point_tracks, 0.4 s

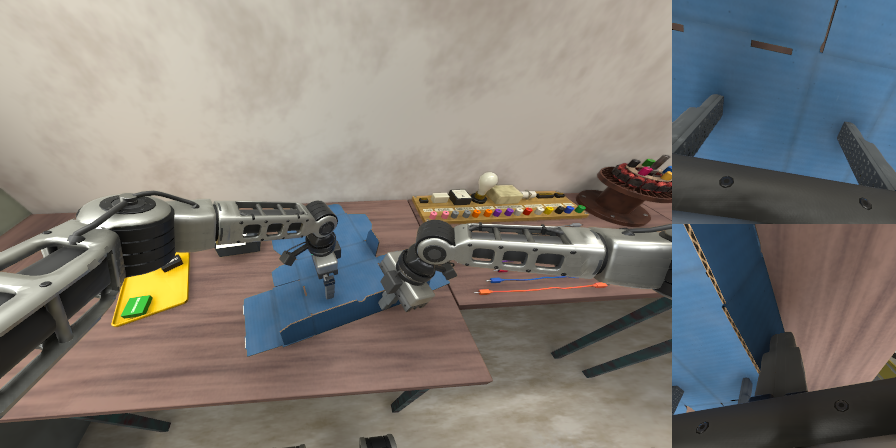R 114 182 517, -27 73 63, 34 69 -64, 0. L -34 140 611, 0 72 69, -31 -66 69, 109. Base. Camera 538, 0 -72 -69
0: (409.4, 271.3, 0.441)
1: (382.2, 298.1, 0.523)
2: (386.4, 306.0, 0.511)
10: (320.4, 245.7, 0.528)
11: (316.4, 256.5, 0.655)
12: (329.3, 295.3, 0.566)
base: (0.000, 0.000, 0.000)

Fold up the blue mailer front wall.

0: (458.7, 299.9, 0.420)
1: (416.6, 310.9, 0.516)
2: (420.8, 320.0, 0.506)
10: (321.3, 253.4, 0.538)
11: (317.1, 262.4, 0.665)
12: (329.6, 301.8, 0.576)
